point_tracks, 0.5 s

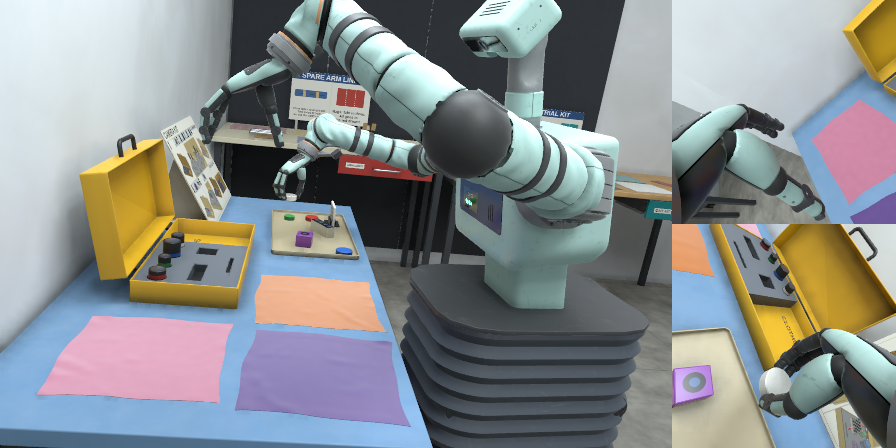R -124 -78 1523, -10 95 28, -82 8 -56, 30, tips 13 17 104, 18 59 105, 4 60 105. L -130 -121 791, -10 96 27, 98 5 19, 81, tips 13 10 103, 18 -89 104, 3 -90 105. Base. Camera 488, 11 -96 -28
0: (292.7, 150.2, 1.489)
1: (297.1, 193.7, 1.537)
2: (281.1, 194.6, 1.509)
3: (0.013, 0.017, 0.104)
4: (0.018, 0.059, 0.105)
5: (0.004, 0.060, 0.105)
10: (248.0, 48.0, 0.758)
11: (278.5, 139.9, 0.801)
12: (206.1, 134.1, 0.781)
13: (0.013, 0.010, 0.103)
14: (0.018, -0.089, 0.104)
15: (0.003, -0.090, 0.105)
base: (0.000, 0.000, 0.000)

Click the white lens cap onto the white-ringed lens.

0: (264.6, 150.5, 1.419)
1: (267.4, 196.4, 1.462)
2: (254.8, 196.7, 1.445)
3: (0.014, 0.038, 0.099)
4: (0.017, 0.046, 0.102)
5: (0.003, 0.052, 0.103)
10: (248.0, 48.0, 0.758)
11: (278.5, 139.9, 0.801)
12: (206.0, 134.1, 0.781)
